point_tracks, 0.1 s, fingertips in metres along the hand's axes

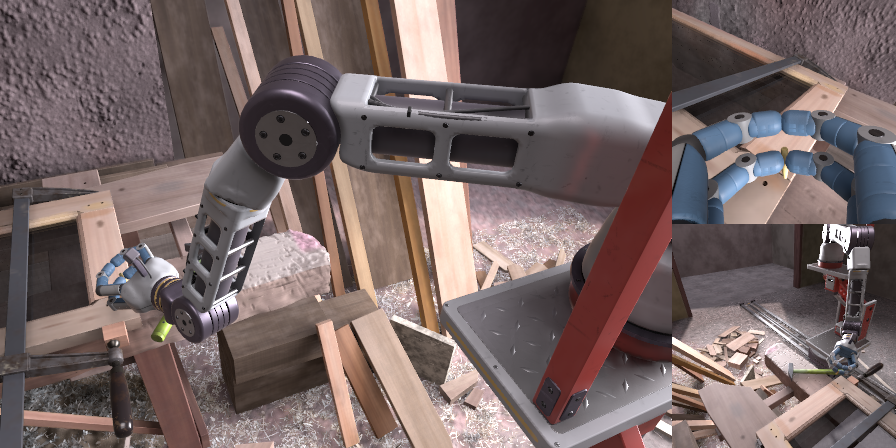R -392 82 1012, -77 -20 60, 55 -68 48, 0, tips 18 -8 130, 18 5 130, -18 8 131, -18 -8 131. Base. Camera 819, 5 -78 -63
0: (154.1, 286.9, 0.940)
1: (110.8, 273.0, 1.007)
2: (119.1, 264.9, 1.017)
3 thumb: (0.018, -0.008, 0.130)
4 index: (0.018, 0.005, 0.130)
5 middle: (-0.018, 0.008, 0.131)
6 ring: (-0.018, -0.008, 0.131)
base: (0.000, 0.000, 0.000)

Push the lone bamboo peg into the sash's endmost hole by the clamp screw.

0: (152.9, 298.9, 0.946)
1: (108.4, 276.7, 1.008)
2: (117.9, 270.1, 1.019)
3 thumb: (0.018, -0.007, 0.130)
4 index: (0.018, 0.003, 0.129)
5 middle: (-0.018, 0.005, 0.129)
6 ring: (-0.018, -0.004, 0.129)
